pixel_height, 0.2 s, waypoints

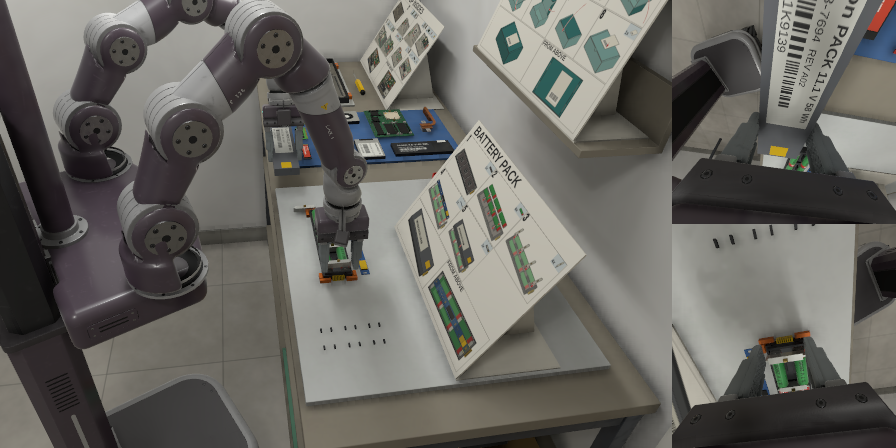R 34 722 815, 1 100 0, -99 1 -17, 51. L -99 694 1169, 5 94 -34, 99 0 16, 59. Base. Camera 781, 2 61 79, 100 -4 0

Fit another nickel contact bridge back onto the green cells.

R338262057499500501496 L284155087500500500490 B500500500
